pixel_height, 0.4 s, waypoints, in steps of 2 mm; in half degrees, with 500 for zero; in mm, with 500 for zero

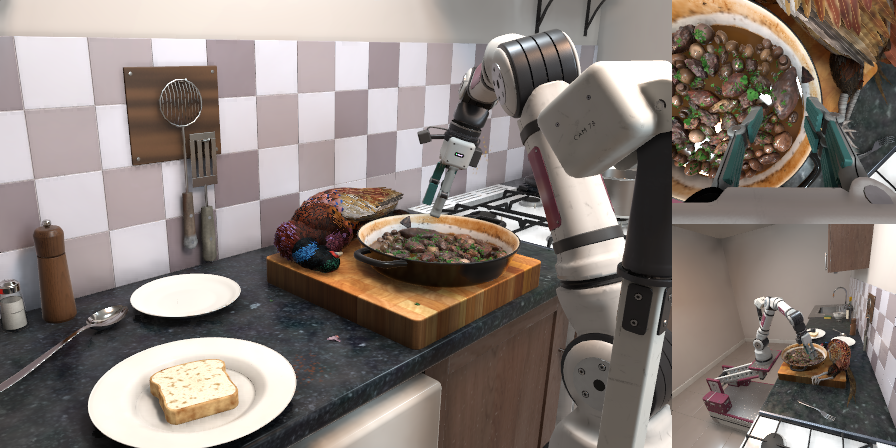R 209 308 1174, -28 95 10, 9 -8 99, 54. Camera 1370, 0 29 96, 100 0 0

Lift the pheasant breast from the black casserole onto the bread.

R426228503500505501499
